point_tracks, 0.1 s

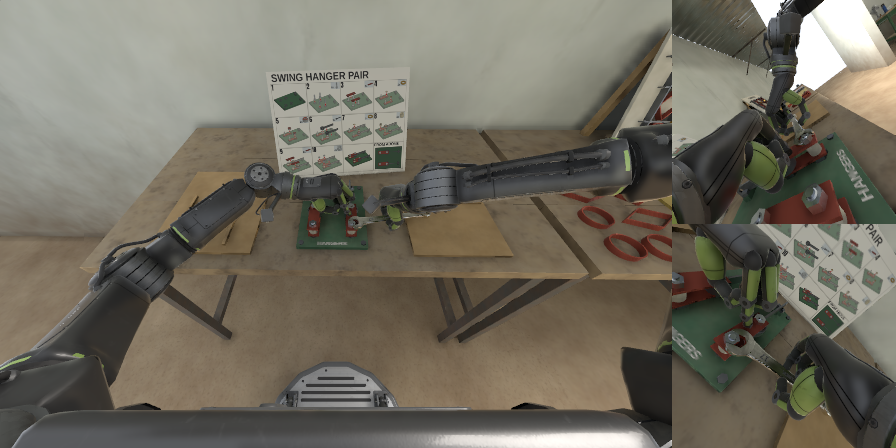R 132 -9 576, 4 62 78, -21 -76 62, 5, tips 19 32 107, 18 59 108, 6 45 63, -10 43 56, -22 42 51. L 30 -31 573, 62 50 60, -78 40 48, 0, tips 21 -44 80, 17 -47 124, 6 -44 74, -10 -40 66, -23 -39 60. Base. Head 0 50. Camera 463, 0 -64 -77
0: (394.1, 184.2, 0.482)
1: (388.1, 223.2, 0.568)
2: (384.6, 216.0, 0.584)
3: (0.019, 0.032, 0.107)
4: (0.018, 0.059, 0.108)
5: (0.006, 0.045, 0.063)
6: (-0.010, 0.043, 0.056)
7: (-0.022, 0.042, 0.051)
10: (315.2, 182.0, 0.501)
11: (343.6, 212.4, 0.578)
12: (350.0, 209.1, 0.569)
13: (0.021, -0.044, 0.080)
14: (0.017, -0.047, 0.124)
15: (0.006, -0.044, 0.074)
16: (-0.010, -0.040, 0.066)
17: (-0.023, -0.039, 0.060)
base: (0.000, 0.000, 0.000)
head: (-0.001, 0.871)

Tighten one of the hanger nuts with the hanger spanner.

0: (393.4, 184.1, 0.481)
1: (387.1, 222.5, 0.569)
2: (384.3, 216.7, 0.581)
3: (0.019, 0.041, 0.102)
4: (0.020, 0.048, 0.101)
5: (0.006, 0.045, 0.062)
6: (-0.011, 0.043, 0.055)
10: (315.8, 185.9, 0.509)
11: (343.2, 215.7, 0.587)
12: (349.5, 212.6, 0.578)
14: (0.019, -0.039, 0.121)
15: (0.006, -0.043, 0.074)
